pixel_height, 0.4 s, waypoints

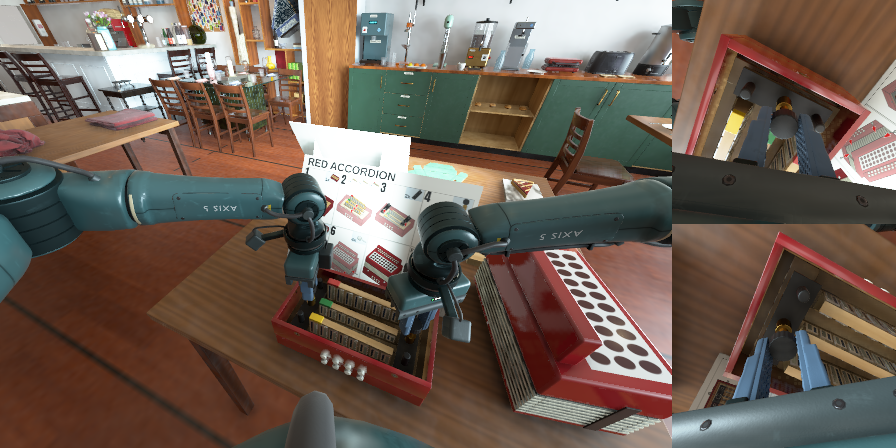R 137 408 237, 0 100 0, -96 0 -27, 25. L -52 408 315, -1 100 0, 16 0 99, 25. Base. Head -4 38. Camera 524, 0 62 79, 100 0 0

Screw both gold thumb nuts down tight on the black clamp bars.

R413323115500599500476 L309286114500599500475
